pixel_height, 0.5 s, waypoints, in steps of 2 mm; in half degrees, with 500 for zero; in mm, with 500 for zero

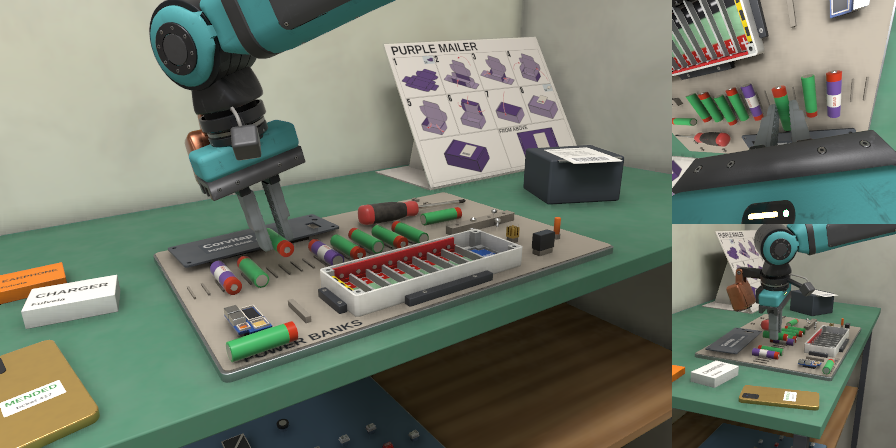R -82 199 567, 20 97 11, -85 23 -47, 16. Camera 1106, -2 32 95, 100 5 0

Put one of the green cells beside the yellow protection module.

R291220464481413504484
